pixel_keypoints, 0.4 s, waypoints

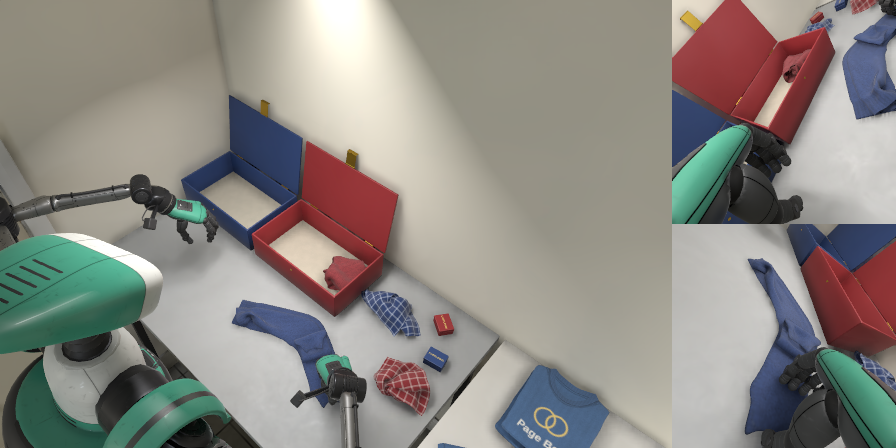R -20 395 1265, 1 68 73, -29 -70 65, 56, tips 15 11 124, 21 82 126, 4 82 125, -13 83 122, -28 85 109. L -377 40 1442, 1 68 73, -98 15 -12, 36, tips 15 -21 124, 21 -72 125, 4 -72 125, -12 -72 121, -27 -75 109. Base. Camera 1205, -1 -69 -73

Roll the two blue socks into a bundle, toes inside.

R490705503494760504488724499t500506500i500494499m500495500r500494500l500492500 L354475500353522500376518501t500501500i500500500m500500500r500500500l500500500 B500500500
